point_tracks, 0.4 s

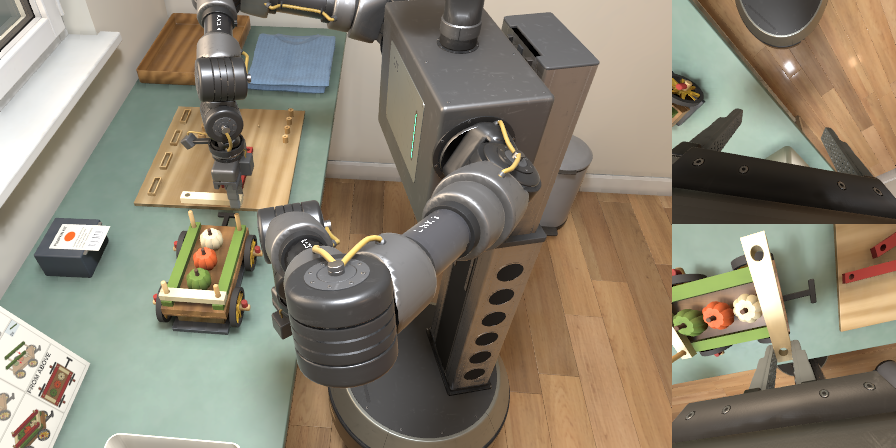R -213 -56 1183, 1 69 72, 8 -72 69, 21. L -54 208 942, 0 69 72, 56 60 -58, 110. Base. Camera 1761, 0 -69 -72
0: (227.3, 152.7, 1.097)
1: (233.5, 203.5, 1.169)
2: (237.4, 190.3, 1.197)
10: (299.7, 303.5, 0.855)
11: (323.9, 373.7, 0.905)
12: (283.8, 318.3, 0.979)
base: (0.000, 0.000, 0.000)

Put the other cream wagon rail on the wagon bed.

0: (227.8, 160.7, 1.101)
1: (234.7, 207.5, 1.180)
2: (236.6, 201.0, 1.194)
10: (299.6, 303.0, 0.856)
11: (323.8, 373.2, 0.905)
12: (283.8, 317.8, 0.980)
